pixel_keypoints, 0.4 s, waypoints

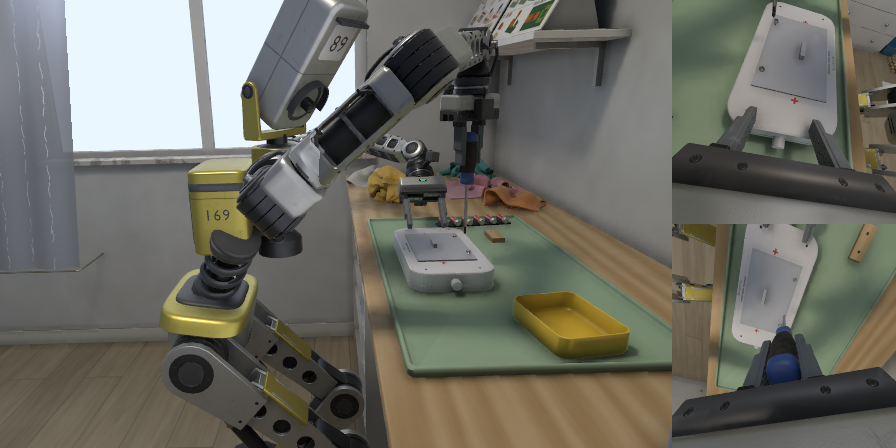R 257 -129 985, 2 96 27, 85 -16 50, 29. L 214 -5 1188, 3 84 -55, -100 3 -1, 70. Base. Camera 383, -2 -96 -27

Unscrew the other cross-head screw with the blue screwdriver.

R632306516622398531634399500 L583440501570501502608500502 B500500500
